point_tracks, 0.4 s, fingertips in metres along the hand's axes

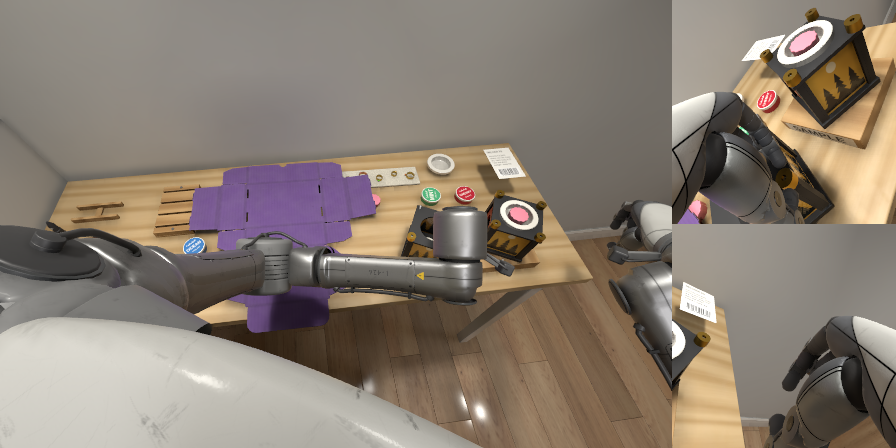R 537 25 605, 18 32 93, 38 -90 23, 14, tips 16 29 122, 18 72 124, 7 47 80, -11 43 71. L 257 56 688, 1 56 83, -50 72 -48, 12, tips 16 -31 122, 18 -71 124, 7 -47 80, -11 -43 71. Base. Head 24 56. Camera 1510, 0 -56 -83
0: (660.9, 214.6, 0.493)
1: (609.9, 243.7, 0.601)
2: (612.9, 227.9, 0.608)
3 thumb: (0.016, 0.029, 0.122)
4 index: (0.018, 0.072, 0.124)
5 middle: (0.007, 0.047, 0.080)
6 ring: (-0.011, 0.043, 0.071)
10: (470.5, 217.3, 0.588)
11: (449.0, 254.1, 0.680)
12: (453.7, 243.0, 0.696)
13 thumb: (0.016, -0.031, 0.122)
14 index: (0.018, -0.071, 0.124)
15 middle: (0.007, -0.047, 0.080)
16 ring: (-0.011, -0.043, 0.071)
base: (0.000, 0.000, 0.000)
head: (0.415, 0.977)

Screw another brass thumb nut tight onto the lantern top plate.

0: (660.3, 214.3, 0.493)
1: (609.5, 243.4, 0.601)
2: (612.5, 227.6, 0.609)
3 thumb: (0.016, 0.030, 0.123)
10: (470.6, 217.9, 0.589)
11: (448.8, 253.9, 0.681)
12: (453.1, 243.6, 0.696)
13 thumb: (0.017, -0.033, 0.122)
14 index: (0.019, -0.068, 0.124)
15 middle: (0.006, -0.047, 0.080)
head: (0.413, 0.977)
